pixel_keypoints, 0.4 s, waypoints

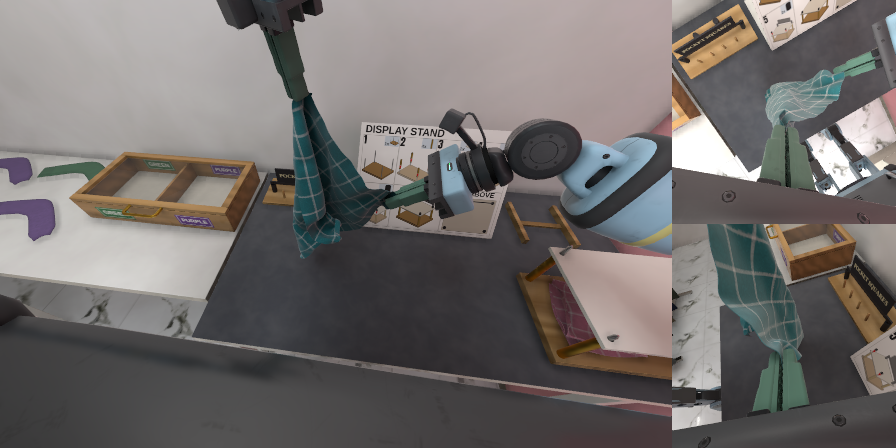R 105 -43 436, -75 27 60, 22 -76 61, 2. L -51 -174 305, 17 54 82, 64 57 -51, 2. Base. Head 8 50. Camera 1387, 0 -64 -77

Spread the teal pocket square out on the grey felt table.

R642359402573437449573428444 L400135637452309586449302582 B500500500 E498495
